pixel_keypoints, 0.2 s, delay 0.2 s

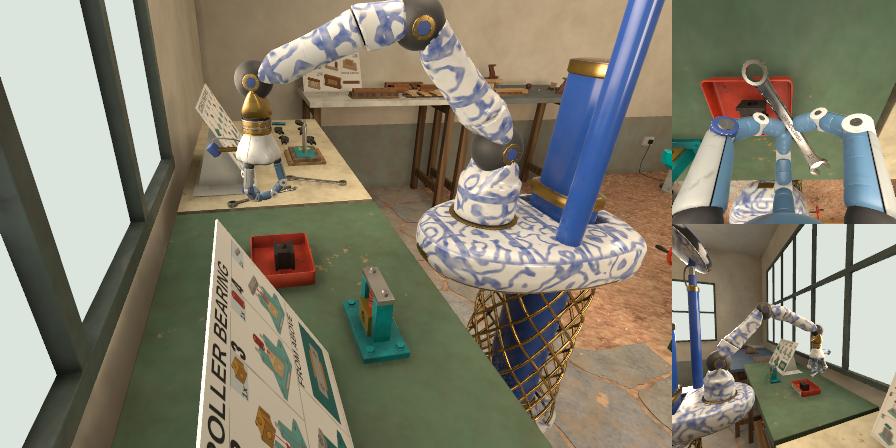R -166 -55 911, -3 89 45, 33 -42 85, 7, tips 0 -8 133, 17 10 133, -7 3 132. Base. Camera 508, 2 -89 -46

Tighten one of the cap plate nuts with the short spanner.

R431390469436473475433467468t500503498i494496497m506498496 B500500500
